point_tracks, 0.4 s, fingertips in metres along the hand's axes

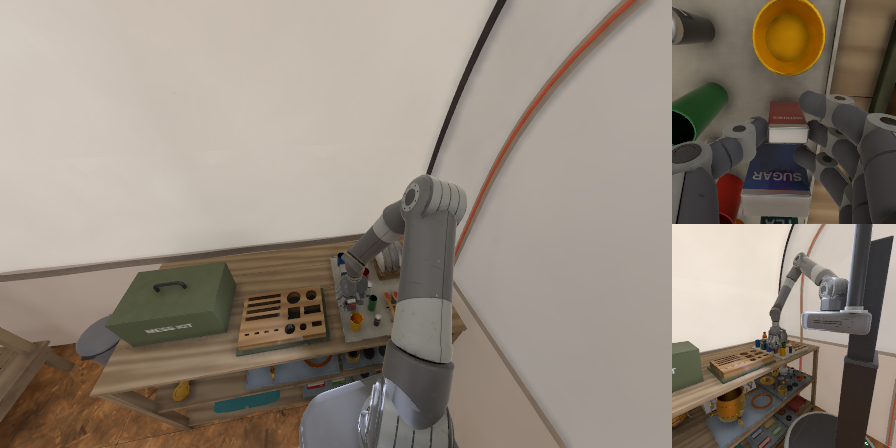R 71 335 977, 0 76 65, -99 10 -12, 33, tips 0 -26 175, 30 22 176, 0 30 178, -30 22 176. Base. Camera 959, 0 -76 -64
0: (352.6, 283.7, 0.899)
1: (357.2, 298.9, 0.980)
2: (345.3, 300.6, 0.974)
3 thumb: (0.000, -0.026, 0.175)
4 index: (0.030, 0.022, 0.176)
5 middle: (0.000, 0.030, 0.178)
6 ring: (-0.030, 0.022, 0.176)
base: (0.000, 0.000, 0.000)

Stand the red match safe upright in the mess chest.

0: (348.0, 278.1, 0.855)
1: (351.9, 294.7, 0.935)
2: (342.9, 296.0, 0.931)
3 thumb: (0.000, -0.018, 0.173)
4 index: (0.030, 0.020, 0.176)
5 middle: (0.000, 0.019, 0.175)
6 ring: (-0.030, 0.020, 0.176)
